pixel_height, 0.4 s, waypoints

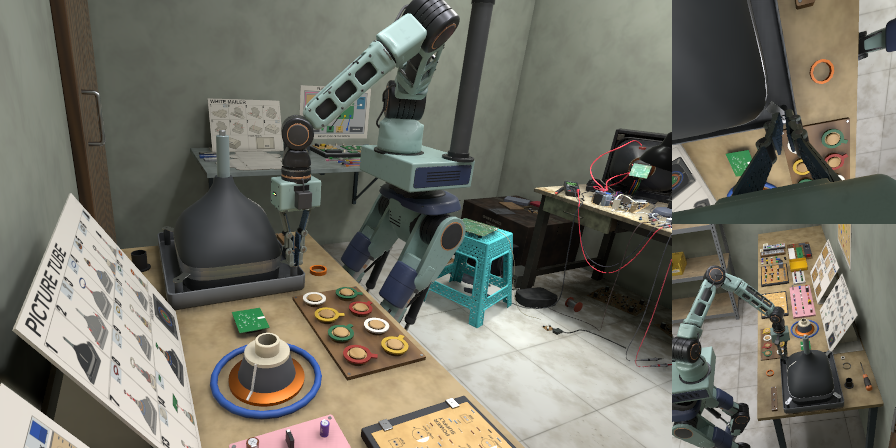R -70 408 894, 1 100 0, 88 -1 47, 7. Base. Camera 480, 2 34 94, 100 -6 0

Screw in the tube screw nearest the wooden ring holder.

R294255073501555501510 B500500500
